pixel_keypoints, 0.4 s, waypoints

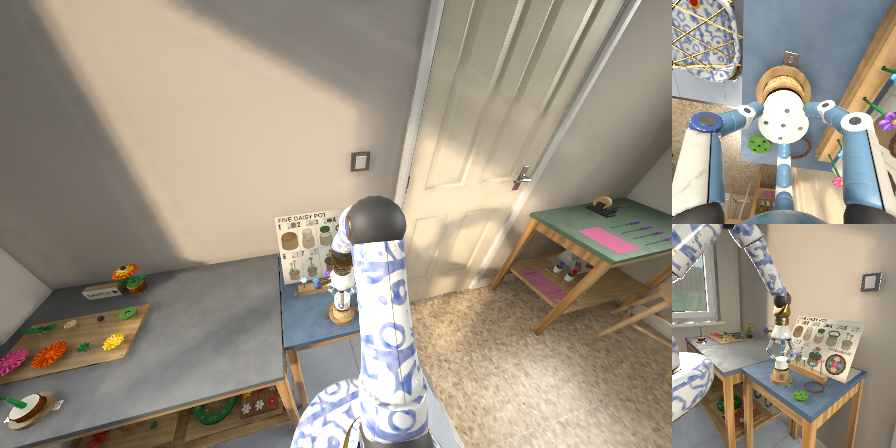R 22 270 828, 1 80 60, 8 -60 80, 52, tips 0 -34 146, 29 17 146, -30 18 146. Base. Camera 811, 0 -81 -59

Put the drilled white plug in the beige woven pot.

R505578507504620514506600500t500511497i487492496m514492495
